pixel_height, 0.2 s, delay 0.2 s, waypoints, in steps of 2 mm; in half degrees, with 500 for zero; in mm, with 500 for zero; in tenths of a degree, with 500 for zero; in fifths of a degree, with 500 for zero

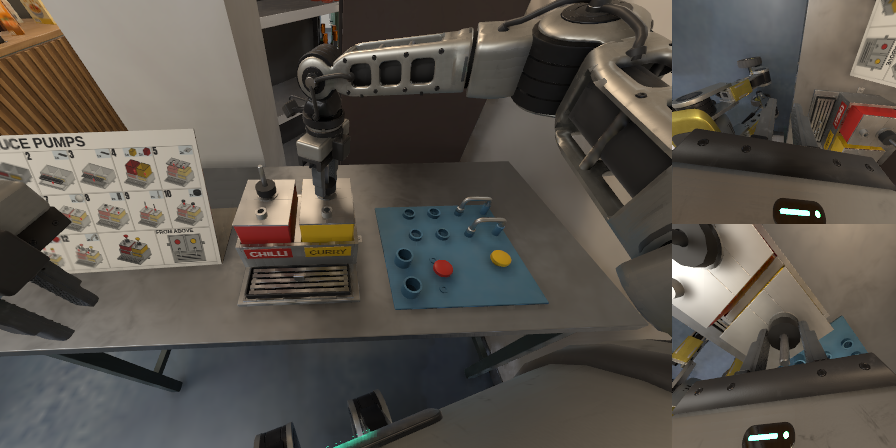R -21 334 407, 0 100 0, 46 0 89, 41. L -261 236 93, 0 100 0, 10 0 100, 22. Base. Head -17 49. Camera 1267, 0 75 66, 100 0 0

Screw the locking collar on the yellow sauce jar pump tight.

R325183466500601499490 L065312516500499500500 B500500500
